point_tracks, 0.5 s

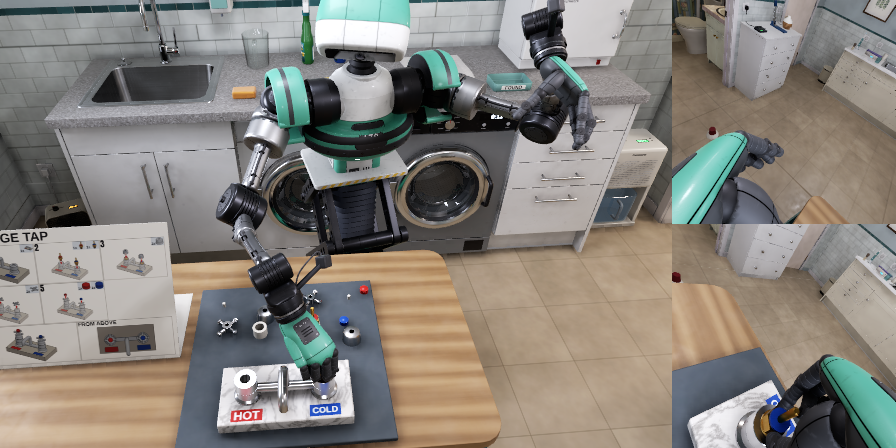R -25 275 955, 7 74 67, 62 50 -61, 11, tips 14 27 124, 15 62 125, 6 44 73, -10 40 65, -21 39 58. L 390 -178 921, -49 87 -7, -84 -46 27, 96, tips 15 12 123, 21 -106 124, 4 -106 125, -13 -107 122, -28 -104 102. Base. Camera 923, -1 -78 -63
0: (316.0, 330.2, 0.874)
1: (317.2, 362.3, 0.964)
2: (326.9, 373.2, 0.945)
3: (0.014, 0.027, 0.124)
4: (0.015, 0.062, 0.125)
5: (0.006, 0.044, 0.073)
6: (-0.010, 0.040, 0.065)
7: (-0.021, 0.039, 0.058)
10: (577.8, 70.3, 0.929)
11: (517.7, 113.1, 0.937)
12: (578.6, 138.8, 0.905)
13: (0.015, 0.012, 0.123)
14: (0.021, -0.106, 0.124)
15: (0.004, -0.106, 0.125)
16: (-0.013, -0.107, 0.122)
17: (-0.028, -0.104, 0.102)
base: (0.000, 0.000, 0.000)

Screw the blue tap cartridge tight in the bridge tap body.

0: (314.3, 326.0, 0.884)
1: (323.1, 363.7, 0.964)
2: (319.1, 372.1, 0.949)
3: (0.018, 0.057, 0.113)
4: (0.020, 0.034, 0.112)
5: (0.006, 0.044, 0.067)
6: (-0.010, 0.040, 0.059)
7: (-0.020, 0.040, 0.055)
10: (577.5, 70.0, 0.929)
11: (517.5, 112.9, 0.937)
12: (578.3, 138.5, 0.905)
